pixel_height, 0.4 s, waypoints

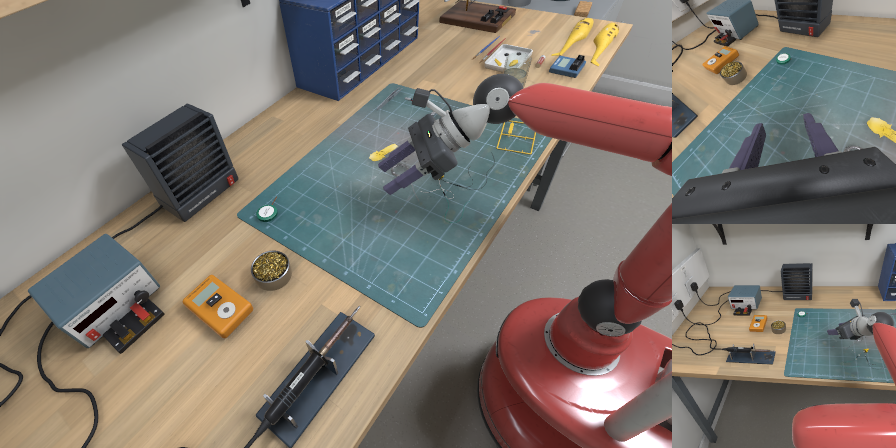R 44 503 553, -80 60 -6, -7 0 100, 54. Camera 587, -8 75 66, 99 11 0

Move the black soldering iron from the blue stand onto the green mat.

R363233094501458499500
